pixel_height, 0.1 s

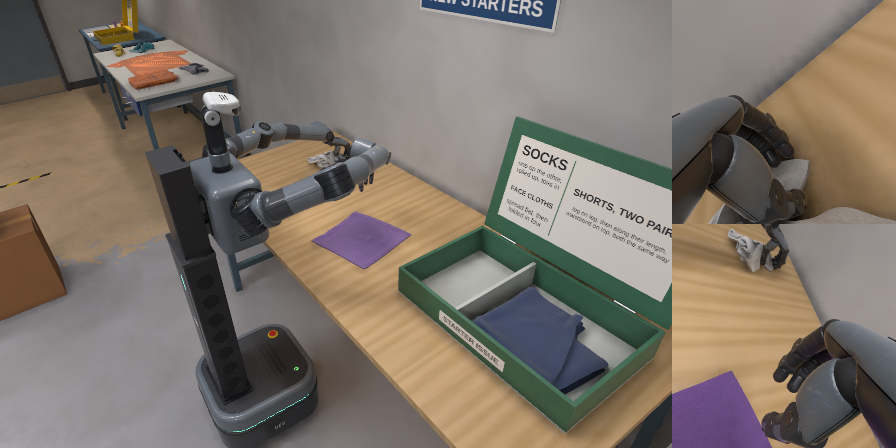R 46 881 1558, 0 100 0, 15 0 99, 32, tips 17 23 124, 26 71 125, 6 71 125, -15 71 121. L -25 1054 2134, 7 100 6, -84 9 -54, 34, tips 17 -22 123, 26 -71 124, 6 -72 124, -15 -72 121. Base. Camera 1076, -3 56 83, 100 6 0

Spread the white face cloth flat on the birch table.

R361183195500500500501t500500500i500500499m500500500r500500501 L343158020500500500501t500500500i500500500m500500500r500500500 B500500500
